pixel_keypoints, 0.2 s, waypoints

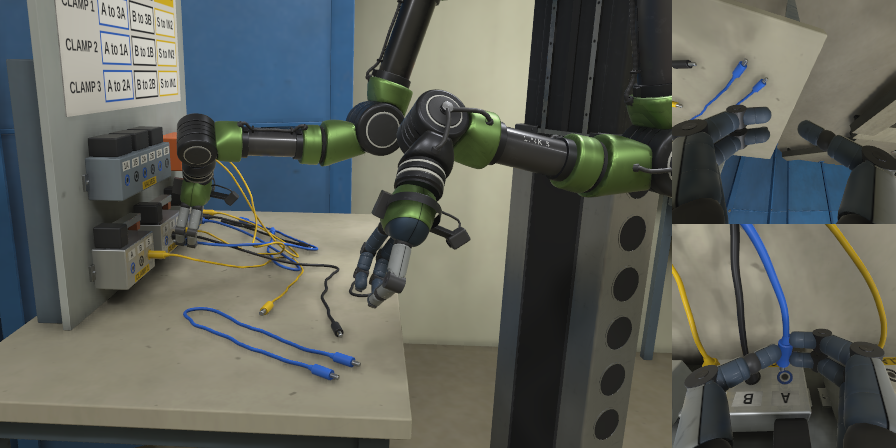R -300 42 1212, -19 95 24, 3 25 -97, 6, tips 0 -11 128, 12 13 131, -12 12 131. L 41 94 739, -40 90 19, 9 25 -97, 26, tips 0 22 129, 12 -21 131, -12 -21 130. Base. Camera 405, 1 -97 -25

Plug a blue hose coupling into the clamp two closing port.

R357440501350525497350528502t500506496i500493496m500493496 L572482500t500500500i500500500m500500500 B500500500
